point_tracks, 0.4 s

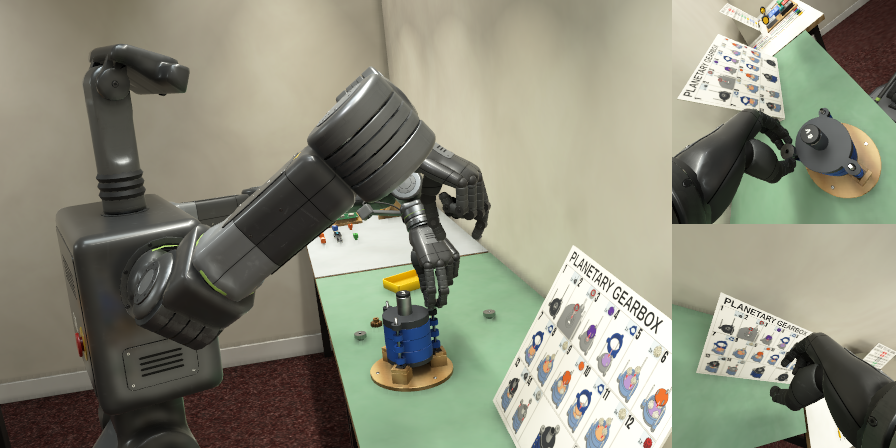R 173 10 1001, 12 96 24, 94 -3 -35, 21, tips 15 22 124, 15 72 126, 6 44 74, -10 40 66, -22 39 59. L 181 143 1341, 12 96 24, -26 -21 94, 19, tips 15 -29 124, 23 -63 125, 6 -63 125, -10 -41 56, -22 -41 51. Base. Camera 628, -12 -96 -24
0: (450.1, 145.9, 0.971)
1: (442.8, 230.3, 1.008)
2: (472.0, 229.4, 0.993)
3: (0.015, 0.022, 0.124)
4: (0.015, 0.072, 0.126)
5: (0.006, 0.044, 0.074)
6: (-0.010, 0.040, 0.066)
7: (-0.022, 0.039, 0.059)
10: (425.0, 237.6, 1.311)
11: (426.7, 295.2, 1.359)
12: (434.5, 301.5, 1.322)
13: (0.015, -0.029, 0.124)
14: (0.023, -0.063, 0.125)
15: (0.006, -0.063, 0.125)
16: (-0.010, -0.041, 0.056)
17: (-0.022, -0.041, 0.051)
base: (0.000, 0.000, 0.000)

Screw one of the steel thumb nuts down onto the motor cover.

0: (450.6, 146.3, 0.970)
1: (443.3, 230.8, 1.007)
2: (472.5, 229.9, 0.992)
3: (0.015, 0.021, 0.124)
4: (0.015, 0.071, 0.126)
7: (-0.021, 0.039, 0.059)
10: (424.6, 237.6, 1.310)
11: (431.0, 296.0, 1.351)
12: (430.2, 300.6, 1.328)
13: (0.015, -0.040, 0.121)
14: (0.023, -0.057, 0.123)
15: (0.006, -0.058, 0.123)
16: (-0.011, -0.043, 0.055)
17: (-0.021, -0.041, 0.050)
